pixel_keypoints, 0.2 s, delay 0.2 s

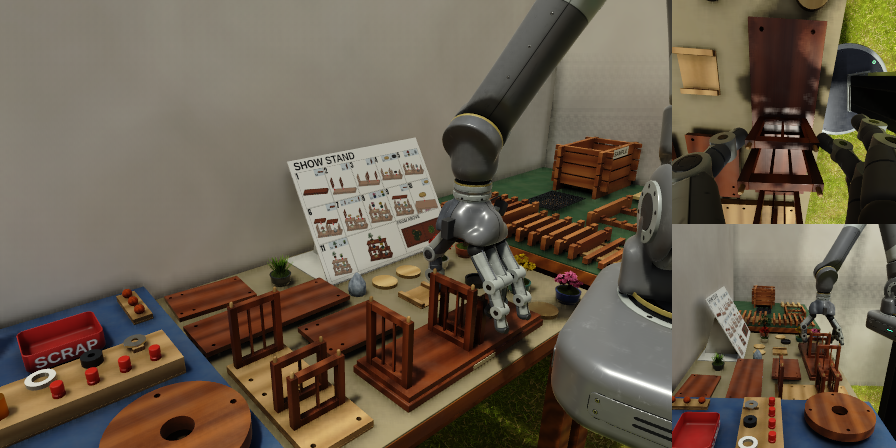R 224 121 856, 2 94 35, 62 26 -74, 92, tips 0 -61 176, 30 96 175, 0 54 178, -30 96 175. Base. Camera 524, -3 -94 -35

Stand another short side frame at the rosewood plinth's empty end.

R632485489601566495658602485t500498500i500521489m500508500r500521489
